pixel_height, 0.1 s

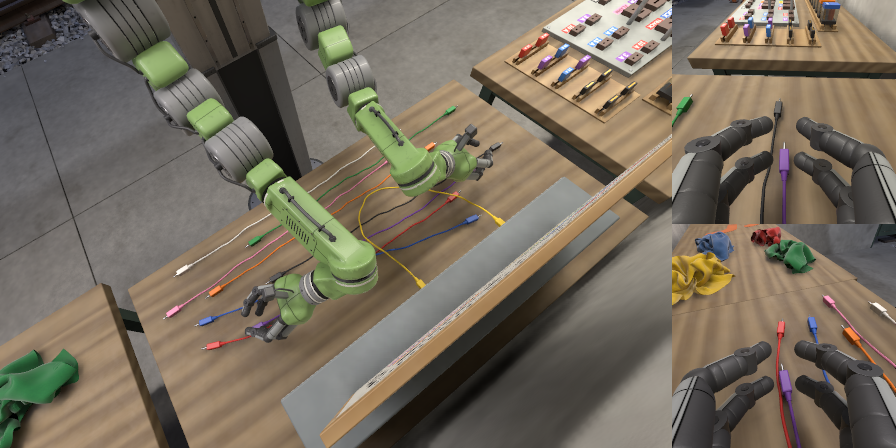R -226 637 99, -82 50 -27, -31 0 95, 20, tips 18 -18 146, 18 18 146, -18 18 146, -18 -18 146. L 279 636 479, 70 50 51, 59 0 -81, 20, tips 18 18 147, 18 -18 147, -18 -18 147, -18 18 147. Base. Camera 710, -9 90 43, 100 10 0

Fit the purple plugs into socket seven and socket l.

R255319072500499500500i500500500m500500500r500500500 L475154073500500500499i500500500m500500500r500500500 B500500500
